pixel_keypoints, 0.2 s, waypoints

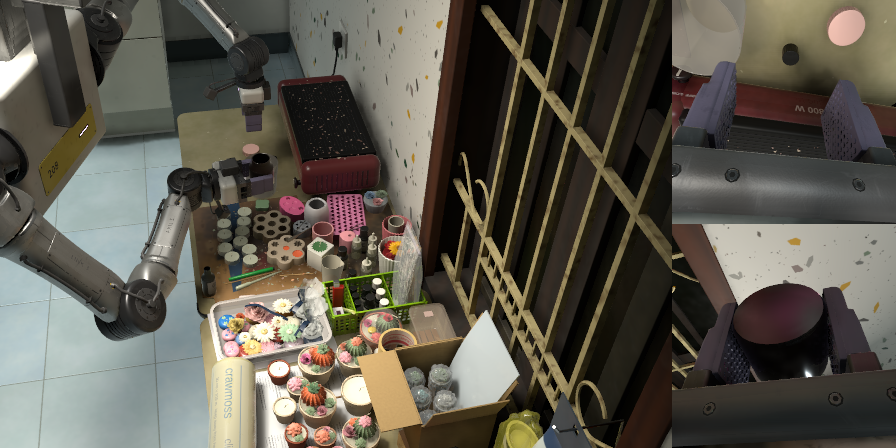R -159 -108 1729, 94 -21 28, -34 -63 70, 52. L -209 -262 1956, -3 75 66, -22 -65 73, 63. Base. Camera 1279, 3 -74 -67

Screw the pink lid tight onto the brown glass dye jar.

R374441500431437503424413497 L412289531410335530419365530 B500500500
